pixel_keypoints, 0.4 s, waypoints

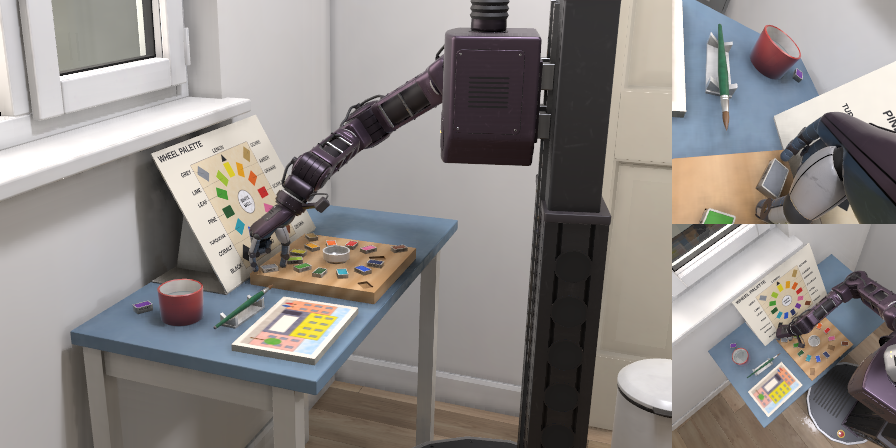R -132 80 1622, 1 95 31, -92 13 -37, 28, tips 12 11 105, 12 67 105, 6 37 57, -8 34 50, -18 34 45. Base. Camera 623, -1 -95 -31

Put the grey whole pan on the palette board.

R431470499443555499423559500t501505500i501498500m500500505r500500505l500499505 B500500500
